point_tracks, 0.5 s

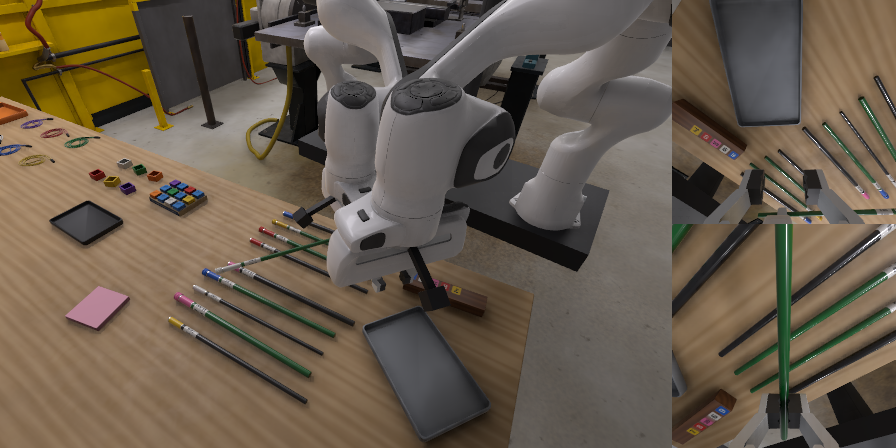R 24 16 710, -1 77 64, -40 -59 70, 6. L 86 84 532, -1 76 65, -94 21 -26, 32. Camera 562, 1 -76 -65
0: (348.8, 181.0, 0.633)
1: (349.6, 235.0, 0.701)
2: (344.1, 227.0, 0.719)
10: (402.8, 217.0, 0.454)
11: (376.3, 282.7, 0.525)
12: (407.2, 274.0, 0.539)

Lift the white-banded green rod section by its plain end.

0: (362.0, 160.5, 0.687)
1: (363.1, 210.4, 0.760)
2: (354.8, 207.4, 0.768)
10: (363.5, 219.3, 0.483)
11: (342.4, 277.3, 0.560)
12: (375.0, 276.9, 0.562)
